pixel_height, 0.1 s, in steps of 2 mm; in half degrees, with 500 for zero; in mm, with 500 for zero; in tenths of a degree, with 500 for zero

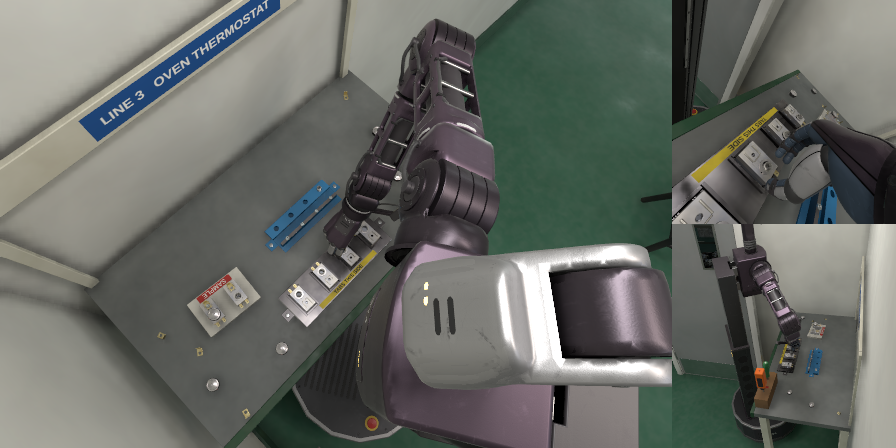R 78 938 269, 4 100 5, -62 6 -78, 26, tips 13 20 104, 20 58 105, 6 59 105, -8 33 55, -18 33 50. Base. Camera 1824, 6 95 32, 100 -6 0

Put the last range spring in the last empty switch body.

R338230448499496501499t500500500i500500500m500501500r500500500l500500499 B500500500
